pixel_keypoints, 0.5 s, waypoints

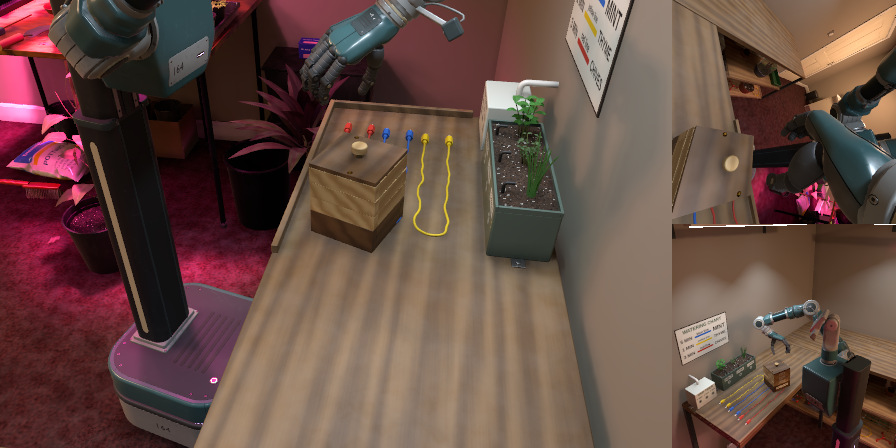R 12 -215 947, -23 60 77, -85 26 -46, 63, tips 15 8 124, 21 86 125, 4 86 125, -12 100 122, -28 101 104. Base. Camera 668, 0 -80 -60

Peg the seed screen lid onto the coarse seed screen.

R515204498519293500474305497t500500500i500500500m500500500r500491500l500494503 B500500500
